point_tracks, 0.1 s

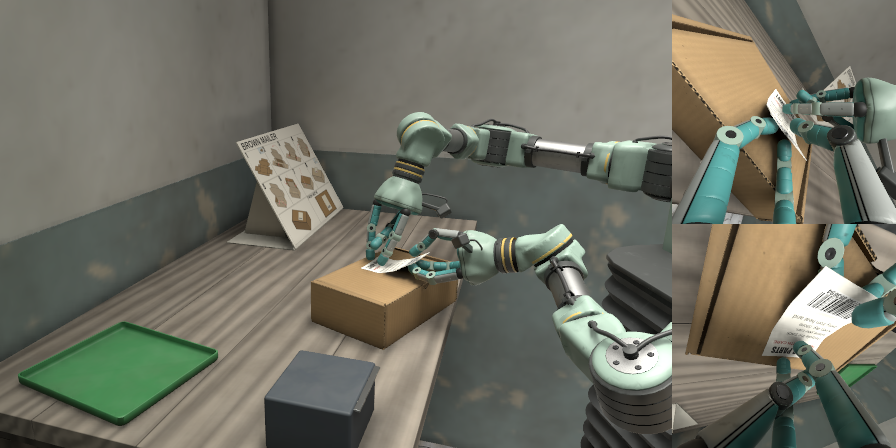R 89 55 1086, -31 95 5, -56 -14 -82, 31, tips 0 34 130, 14 14 156, -15 8 155. L 152 69 1020, -84 10 54, -17 -98 -9, 20, tips 0 16 146, 14 -8 147, -19 -10 148. Base. Camera 1286, 0 -96 -29
0: (400.1, 193.1, 1.079)
1: (386.8, 252.5, 1.107)
2: (373.9, 250.0, 1.065)
3: (0.000, 0.034, 0.130)
4: (0.014, 0.014, 0.156)
5: (-0.015, 0.008, 0.155)
10: (481.3, 256.1, 0.955)
11: (415.8, 249.7, 1.018)
12: (419.3, 270.8, 1.022)
13: (0.000, 0.016, 0.146)
14: (0.014, -0.008, 0.147)
15: (-0.019, -0.010, 0.148)
base: (0.000, 0.000, 0.000)

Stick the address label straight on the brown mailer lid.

0: (399.7, 195.0, 1.080)
1: (386.5, 254.2, 1.108)
2: (373.8, 252.0, 1.067)
4: (0.014, 0.010, 0.156)
10: (480.9, 256.2, 0.955)
11: (415.6, 250.5, 1.018)
12: (418.8, 270.3, 1.022)
13: (0.000, 0.017, 0.146)
14: (0.015, -0.008, 0.147)
15: (-0.015, -0.008, 0.147)
